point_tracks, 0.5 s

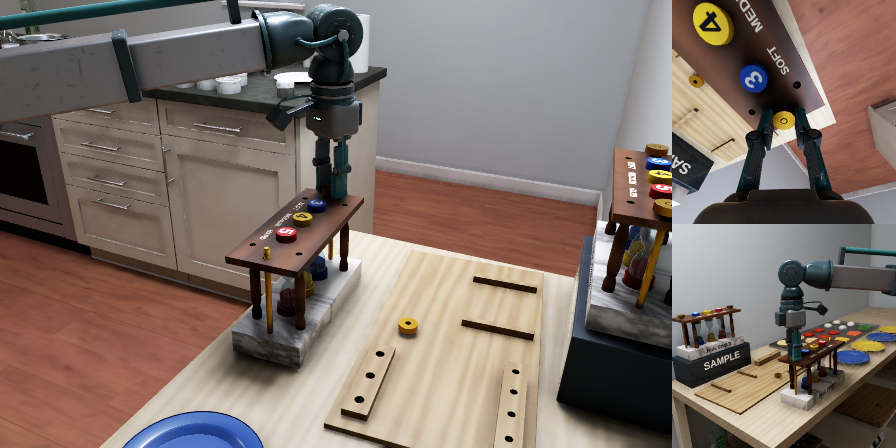R -7 -61 870, -1 90 43, -62 -35 70, 25. Base. Camera 488, 1 -90 -43
0: (330.9, 107.8, 0.818)
1: (339.5, 188.2, 0.855)
2: (321.7, 179.7, 0.886)
base: (0.000, 0.000, 0.000)

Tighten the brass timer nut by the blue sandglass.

0: (331.2, 108.2, 0.818)
1: (341.1, 189.6, 0.851)
2: (319.4, 179.0, 0.890)
